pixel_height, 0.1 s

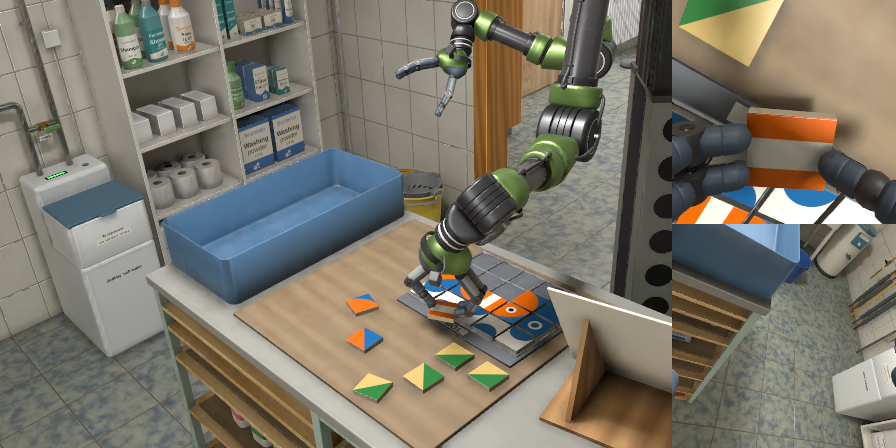R 159 619 1819, -79 50 -34, -60 -58 55, 126, tips 0 -75 146, 12 74 147, -12 74 147. L 120 764 1052, -1 100 1, -90 -1 43, 36, tips 0 27 130, 12 -26 131, -12 -26 131. Base. Camera 815, -5 48 88, 100 10 0

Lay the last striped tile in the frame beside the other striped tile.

R419091196500500500500t500500500i500500500m500500500 L474291056500443500485t500491497i500507497m500507497 B500500500
